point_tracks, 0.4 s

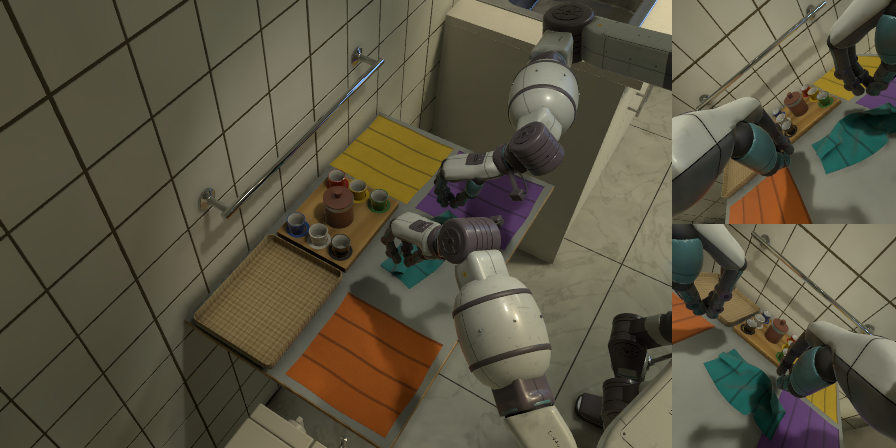R 264 -53 1466, -9 56 82, -91 -38 16, 0, tips 22 52 153, 30 72 154, 6 64 154. L 151 70 1369, -8 56 82, 70 62 -35, 0, tips 19 -50 152, 32 -65 156, 6 -71 155. Base. Camera 1278, -2 -63 -78
0: (464.5, 166.5, 1.367)
1: (455.2, 201.4, 1.464)
2: (446.9, 198.1, 1.468)
3: (0.022, 0.052, 0.153)
4: (0.030, 0.072, 0.154)
5: (0.006, 0.064, 0.154)
10: (416.6, 224.2, 1.270)
11: (409.5, 258.8, 1.365)
12: (402.5, 252.8, 1.372)
13: (0.019, -0.050, 0.152)
14: (0.032, -0.065, 0.156)
15: (0.006, -0.071, 0.155)
base: (0.000, 0.000, 0.000)

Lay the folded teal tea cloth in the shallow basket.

0: (464.5, 166.0, 1.374)
1: (457.4, 202.8, 1.468)
2: (443.8, 196.9, 1.474)
3: (0.022, 0.039, 0.153)
4: (0.030, 0.077, 0.154)
5: (0.006, 0.077, 0.154)
10: (415.7, 223.6, 1.277)
11: (411.9, 260.5, 1.369)
12: (399.4, 250.0, 1.382)
13: (0.020, -0.039, 0.153)
14: (0.030, -0.079, 0.155)
15: (0.006, -0.077, 0.154)
